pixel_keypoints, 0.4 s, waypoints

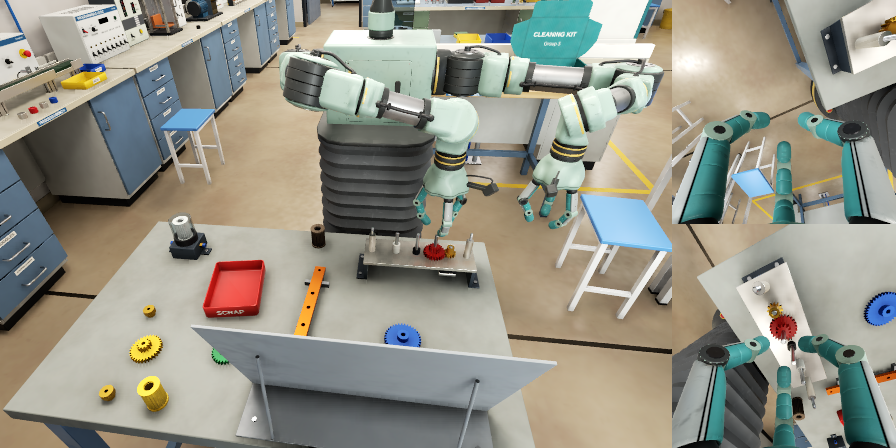R 232 -2 864, 3 79 61, -88 32 -36, 39, tips 0 -27 146, 24 14 146, -24 14 146. L 461 -18 856, 3 79 61, -100 -2 7, 38, tips 0 27 147, 23 -14 147, -23 -13 147. Base. Camera 687, -3 -79 -61

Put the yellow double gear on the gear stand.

R609428500612491501590504499t500501500i501500500m500500500 L722416500690486500720487499t500500500i500500500m499499500 B497494523
